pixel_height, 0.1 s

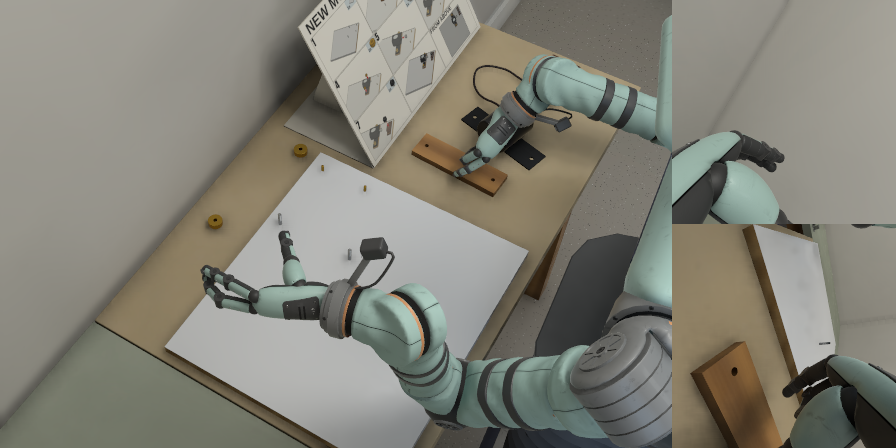R 232 1300 1063, -41 87 29, -57 0 -82, 44, tips 13 1 105, 13 78 105, 5 37 62. L -101 919 607, -52 17 84, 85 1 53, 81, tips 13 10 103, 18 -89 104, 3 -89 105. Base. Camera 1336, 0 82 58, 100 0 0

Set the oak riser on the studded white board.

R463161021500500500499t500500500i500500500m500500500 L247256417 B500500500
